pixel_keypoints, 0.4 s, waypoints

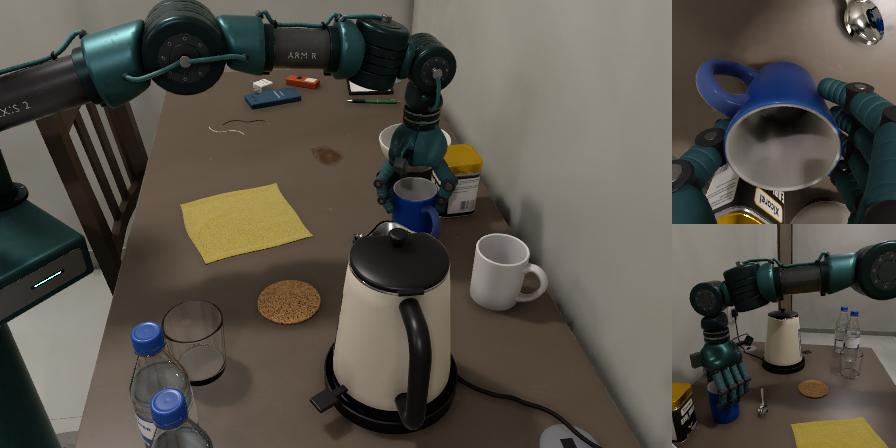R 138 -45 1074, 0 81 58, -92 -22 31, 71, tips 0 -47 145, 35 32 146, 12 42 147, -12 43 147, -35 32 146. Camera 666, 0 -81 -58

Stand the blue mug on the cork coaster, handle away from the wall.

R583343481600443484557430480t500516498i500498500m500487499r500486499l500498500
